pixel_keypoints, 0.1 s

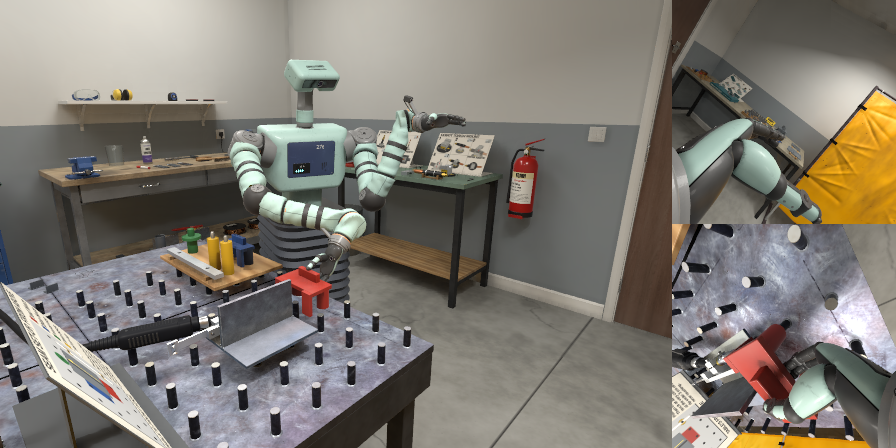R -69 134 1069, -57 25 -78, 0 95 31, 29, tips 12 19 104, 18 60 106, 4 61 106. L 325 -301 1207, -5 36 -93, -100 4 6, 81, tips 13 10 103, 18 -89 104, 3 -89 105. Base. Camera 1313, -1 -96 -28

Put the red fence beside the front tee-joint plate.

R498558501472570503472587498t503526491i499482494m500489497 L600340500t500500500 B500500500
